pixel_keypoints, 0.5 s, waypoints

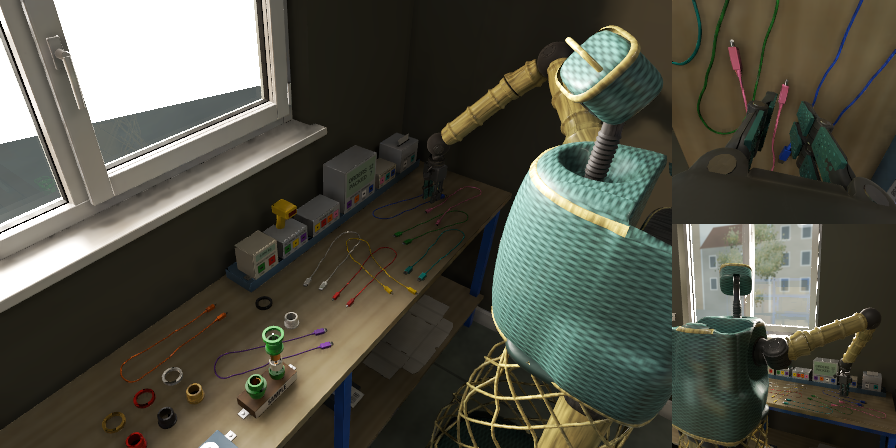R 390 -116 1999, 0 81 59, -61 -47 64, 30. Camera 1162, 1 -81 -59

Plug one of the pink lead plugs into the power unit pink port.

R596438518597478518588470517
